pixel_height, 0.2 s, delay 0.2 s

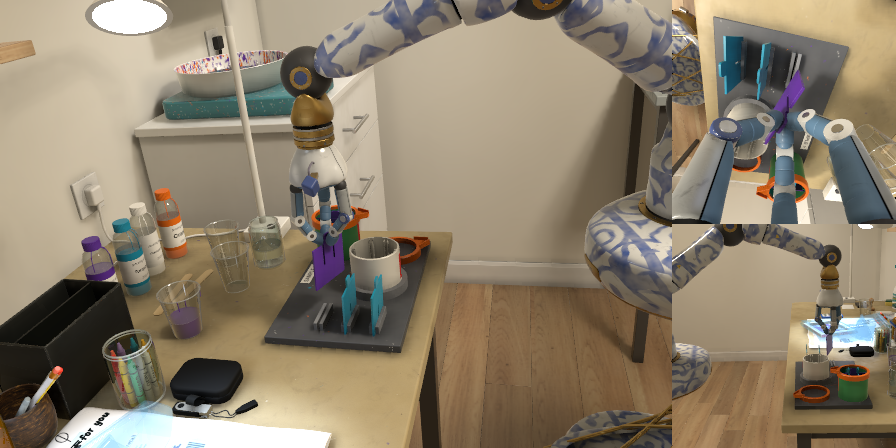R -62 409 864, -1 100 -3, -83 0 56, 0, tips 0 -9 146, 6 4 144, -6 4 144. Camera 566, -5 41 91, 99 11 0

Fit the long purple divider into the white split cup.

R343207187496558502503t500517490i486489489m513487490
